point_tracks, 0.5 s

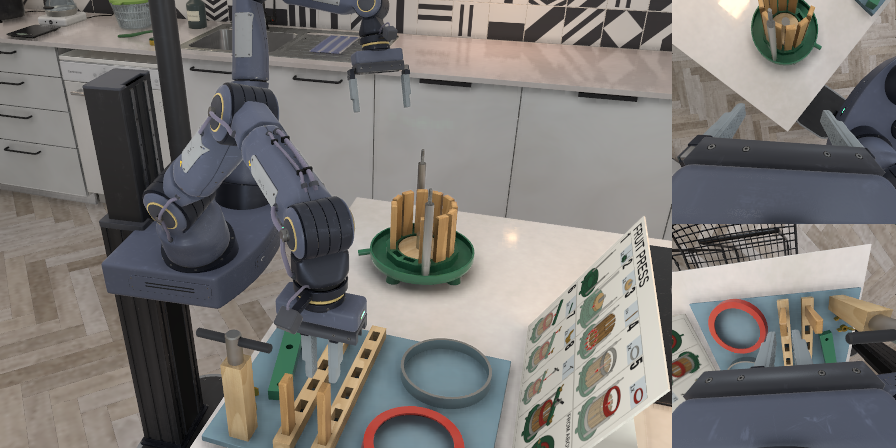R -18 199 922, 1 87 49, -94 -16 30, 22. L 105 -273 1536, 11 99 11, -97 13 -22, 110. Base. Camera 789, -1 -87 -49
0: (320.0, 296.6, 0.863)
1: (336.4, 371.7, 0.915)
2: (307.6, 364.8, 0.928)
10: (375.3, 50.3, 1.523)
11: (353.5, 106.2, 1.522)
12: (407.5, 100.9, 1.551)
base: (0.000, 0.000, 0.000)

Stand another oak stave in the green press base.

0: (320.3, 303.8, 0.869)
1: (336.5, 378.0, 0.921)
2: (307.9, 371.0, 0.934)
